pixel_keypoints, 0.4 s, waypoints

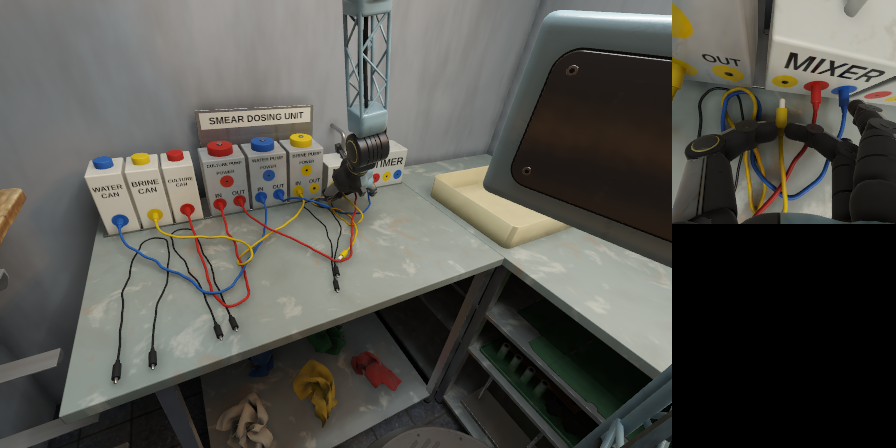R 25 -97 1007, -18 31 93, 89 -35 29, 7, tips 0 -19 159, 30 92 177, 0 10 162, -30 94 177. Camera 1332, 7 -82 -56

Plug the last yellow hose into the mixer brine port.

R514426505503452506508450503t500514492i500503500m500477485r500502499
